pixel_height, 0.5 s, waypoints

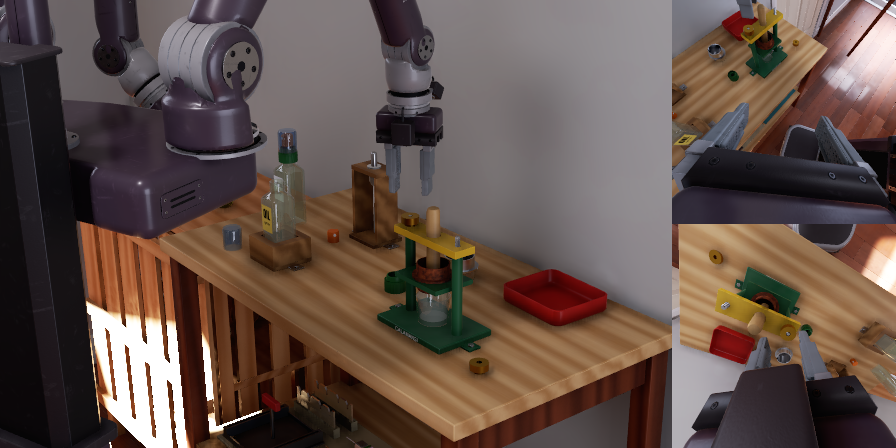R 101 577 1672, 1 100 1, -94 1 33, 42. L -206 527 1673, 64 73 -22, -40 7 -92, 94. Base. Camera 813, -1 36 93, 100 3 0

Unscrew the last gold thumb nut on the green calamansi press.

R405193216501519500500 L214159285 B500500500
